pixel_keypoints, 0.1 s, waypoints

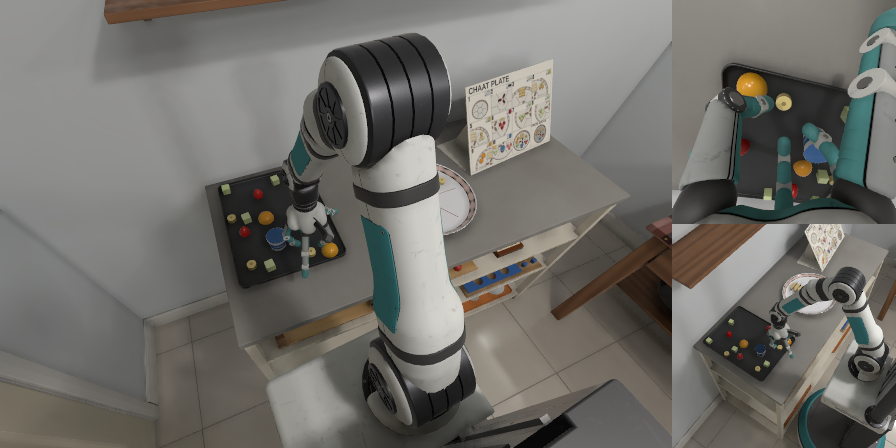R -74 43 879, 0 61 79, -94 -26 21, 50, tips 0 -33 146, 112 -36 130, 19 27 147, -19 27 147, -111 -36 131. Base. Camera 1639, 0 -61 -79

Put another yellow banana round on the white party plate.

R470480502483526503463517501t500500500i502500498m500499500r500499500l498499498 B500500500
